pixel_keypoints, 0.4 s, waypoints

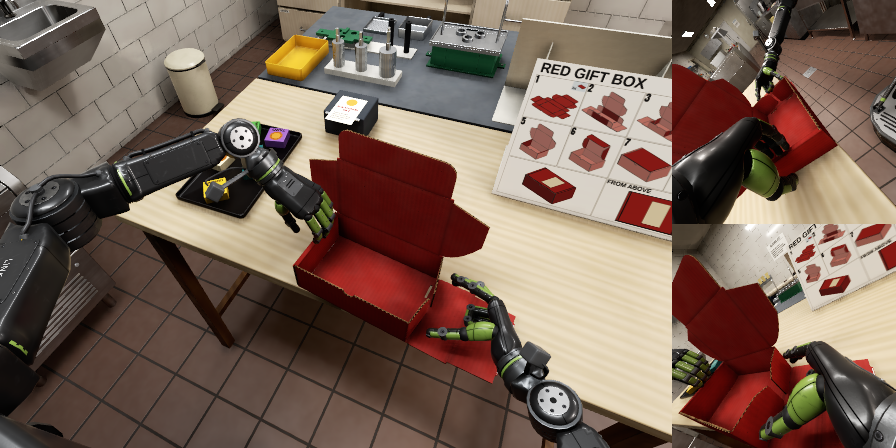R 196 146 699, -78 -15 61, 53 -68 51, 96, tips 15 -12 123, 24 105 124, 6 107 125, -10 41 66, -22 39 59. L -59 16 782, 15 61 78, -85 -32 41, 36, tips 15 -21 124, 21 -73 125, 5 -71 125, -13 -73 122, -27 -75 109. Base. Camera 1549, -5 -63 -77

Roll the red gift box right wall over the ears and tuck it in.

R654638534574647532600575530t500500500i500500500m500500500r500500500l500500500 L457456511457508511483523509t500500500i500499500m499488505r500500500l500500500 B500500500
